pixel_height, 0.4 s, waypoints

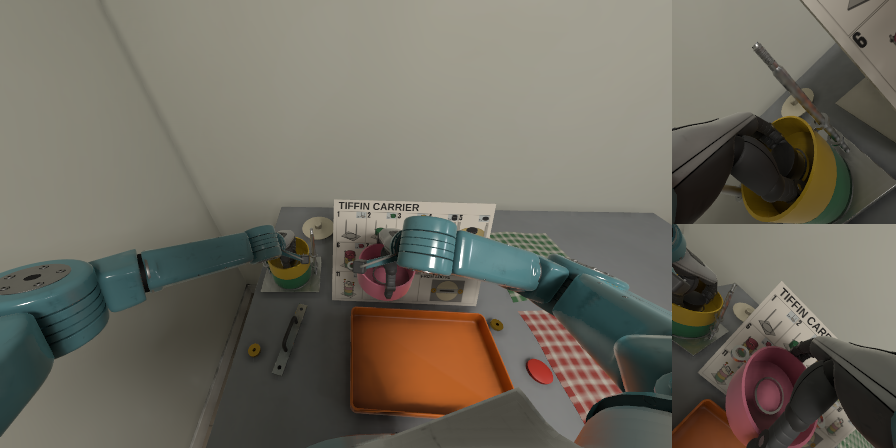R 110 420 297, 0 100 0, 5 0 100, 96, tips 16 -22 117, 22 113 120, 4 111 124. L -140 544 414, -1 100 3, 0 3 -100, 52, tips 15 -14 125, 21 -79 125, 4 -82 126. Base. Head -15 44. Camera 631, 0 69 72, 100 0 0

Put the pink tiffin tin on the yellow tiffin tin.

R384265211t498502500i498487504m501490501 L288253102500500500502t500500500i500500500m500495500 B500500500
